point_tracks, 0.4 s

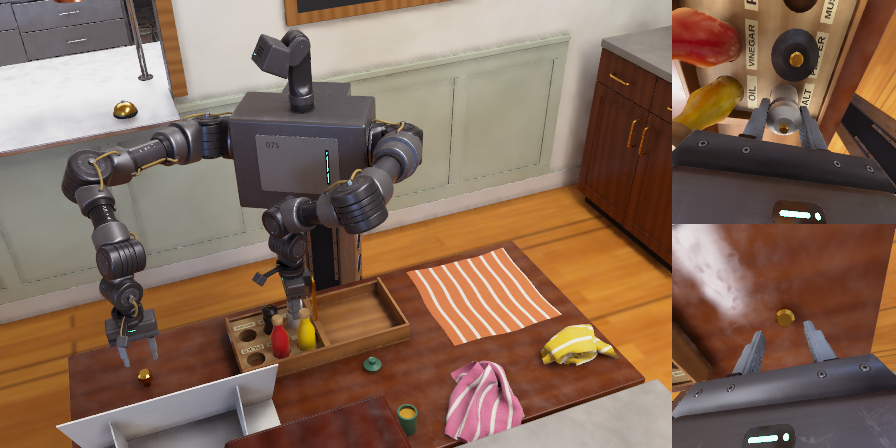R -463 315 1645, 4 82 58, -95 22 -24, 54. L -105 216 1779, 4 82 57, -24 -55 80, 39. Base. Camera 1272, -4 -82 -57
0: (128.7, 318.7, 1.576)
1: (155.3, 352.0, 1.654)
2: (123.5, 360.3, 1.636)
10: (290.4, 271.1, 1.710)
11: (291.9, 300.2, 1.802)
12: (296.4, 315.1, 1.755)
base: (0.000, 0.000, 0.000)

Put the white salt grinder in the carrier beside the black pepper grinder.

0: (128.8, 318.7, 1.576)
1: (155.3, 352.0, 1.654)
2: (123.5, 360.2, 1.636)
10: (290.5, 271.6, 1.711)
11: (292.1, 301.2, 1.802)
12: (296.4, 315.1, 1.758)
